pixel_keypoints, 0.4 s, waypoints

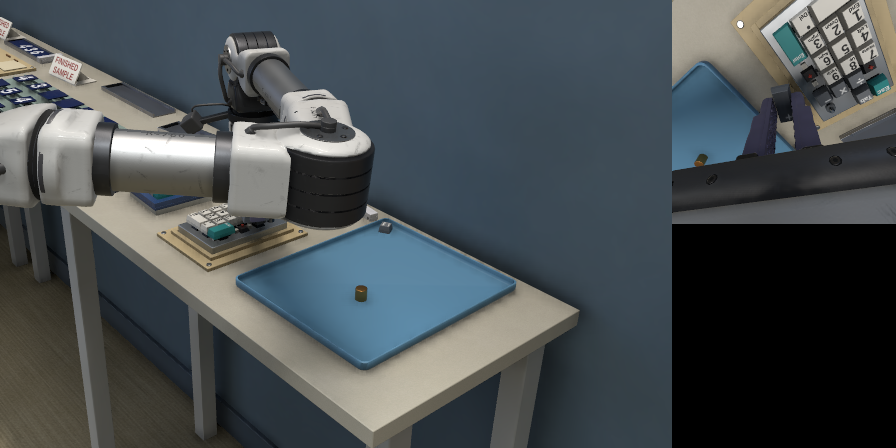R -117 -21 1193, -3 89 45, -33 -44 84, 17. Base. Camera 593, 3 -89 -45

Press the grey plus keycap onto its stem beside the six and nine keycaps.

R405362525413482528400470520 B500500500
